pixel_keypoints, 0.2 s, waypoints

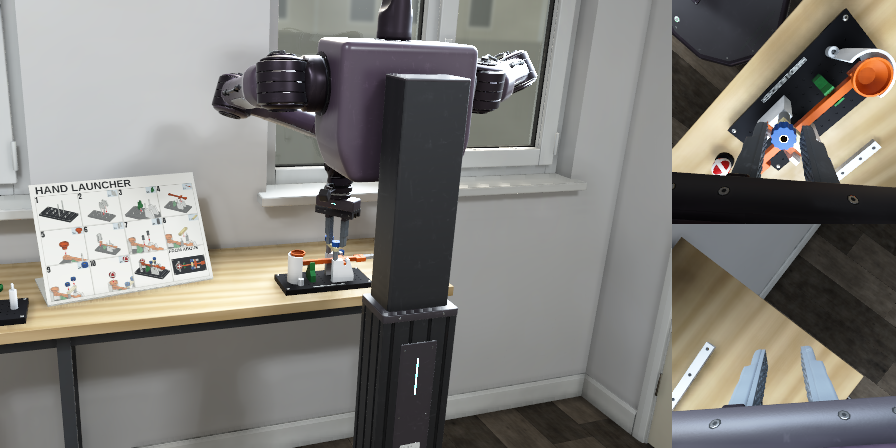R 239 -32 1939, 13 80 59, 89 18 -43, 31. L 0 44 1795, -5 95 29, -86 -19 47, 30. Base. Camera 709, 5 -95 -30

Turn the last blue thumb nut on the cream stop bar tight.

R580430500574480500590484500 L501458500496523494503523507 B500500500
